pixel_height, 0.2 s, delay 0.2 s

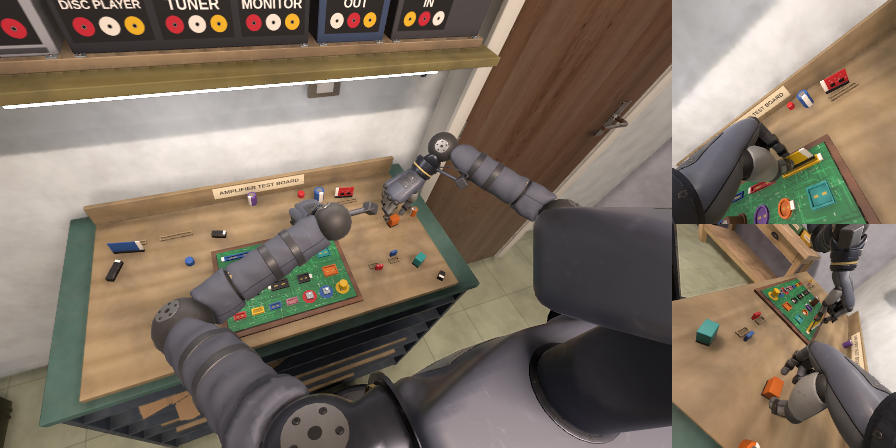R 241 677 581, -1 100 0, -85 -1 -52, 23, tips 15 20 124, 16 73 126, 6 44 74, -10 40 66, -21 39 59. L 8 662 497, -3 100 8, 42 8 -90, 0, tips 16 -42 125, 16 -54 126, 7 -44 66, -10 -41 59, -21 -41 53. Camera 739, 8 78 62, 99 -11 0

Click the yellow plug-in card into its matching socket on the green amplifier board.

R393217049500500500501t500500500i500500500m500500500r500500499l500500500 L311231068500503500500t502494498i501507498m500500500r500500500l501500501
